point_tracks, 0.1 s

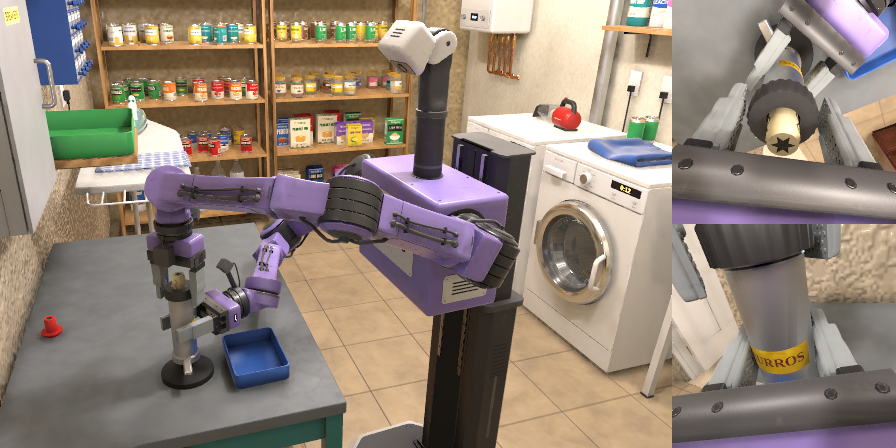R -312 201 1099, -73 25 -64, -69 -28 67, 50. L -297 133 1085, -2 93 38, 94 15 -32, 68. Base. Camera 720, 1 -93 -38
0: (226.5, 305.5, 1.176)
1: (182.8, 334.6, 1.076)
2: (164.9, 319.9, 1.123)
10: (173.8, 235.0, 1.040)
11: (199.3, 297.2, 1.071)
12: (159.9, 288.6, 1.099)
base: (0.000, 0.000, 0.000)

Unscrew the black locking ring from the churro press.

0: (226.4, 305.5, 1.176)
1: (181.4, 333.5, 1.079)
2: (166.1, 320.8, 1.119)
10: (173.7, 235.0, 1.040)
11: (189.1, 295.0, 1.078)
12: (169.6, 290.8, 1.092)
